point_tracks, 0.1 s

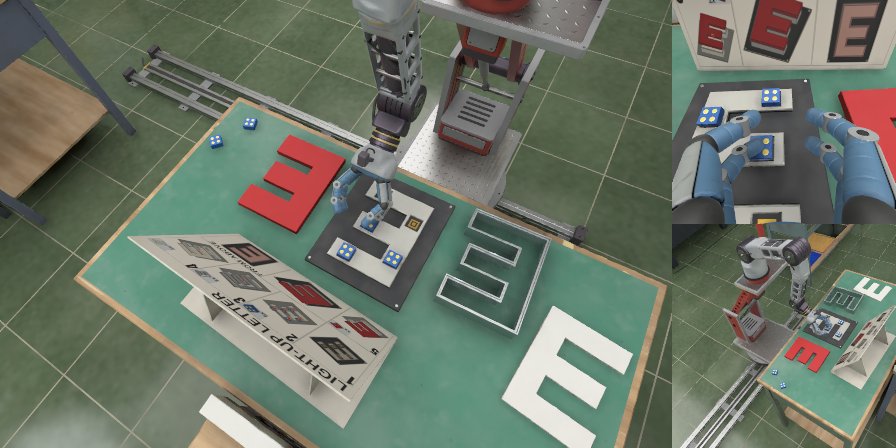R 41 -24 849, -35 89 29, -85 -43 31, 50, tips 18 -33 146, 18 33 147, -18 33 147, -18 -33 145. Base. Camera 801, -7 -45 -89
0: (375.4, 159.9, 0.814)
1: (368.2, 218.9, 0.838)
2: (340.4, 205.2, 0.859)
3: (0.018, -0.033, 0.146)
4: (0.018, 0.033, 0.147)
5: (-0.018, 0.033, 0.147)
6: (-0.018, -0.033, 0.145)
base: (0.000, 0.000, 0.000)

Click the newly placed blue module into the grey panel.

0: (375.7, 161.6, 0.820)
1: (368.2, 220.0, 0.845)
2: (340.6, 206.1, 0.866)
6: (-0.018, -0.033, 0.146)
